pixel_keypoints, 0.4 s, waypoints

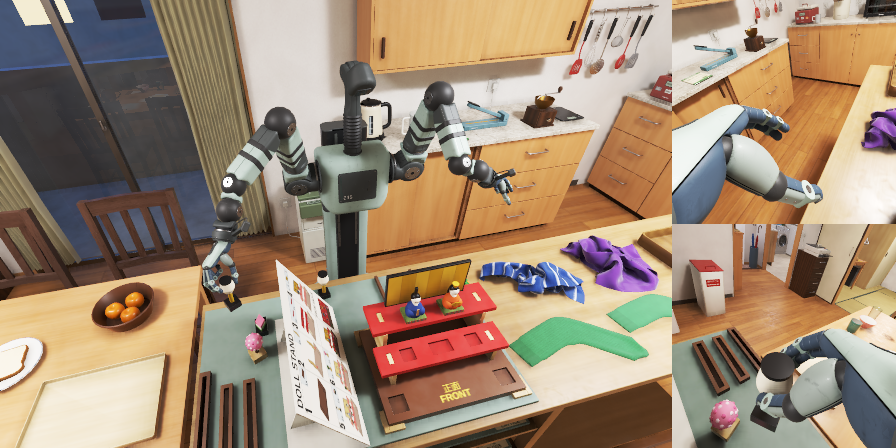R -290 162 908, 40 90 15, -76 42 -50, 32, tips 12 17 104, 20 61 106, 5 61 105, -9 36 47. L 603 -98 1194, 62 74 27, -38 58 -72, 66, tips 13 0 105, 20 -78 105, 5 -79 105, -9 -34 55. Base. Camera 942, -3 -79 -62

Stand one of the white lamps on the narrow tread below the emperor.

R376508374410565384398579385t501514497i499492499m500493498r500500500 L653417500670467497670446503t500500500i500500500m500500500r500500500 B500500500
